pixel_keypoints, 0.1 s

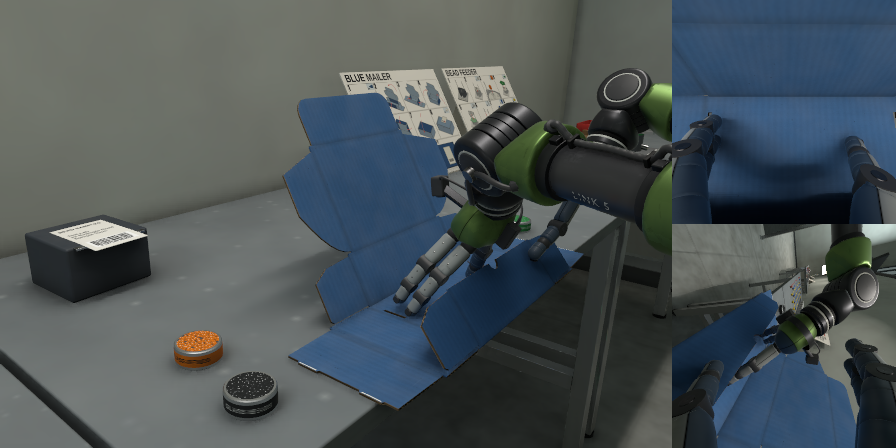R 265 -29 738, -79 39 -47, -19 -89 -42, 126, tips 0 -76 145, 12 74 147, -12 74 147. L 143 81 742, -35 76 55, 71 -18 69, 126, tips 0 76 145, 12 -74 147, -12 -76 146. Base. Camera 317, 1 -95 -30

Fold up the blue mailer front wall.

R780438492726546477735389488t500496498i500500500m500500500 L649500502633584498574624505t500488504m500524507 B500500500
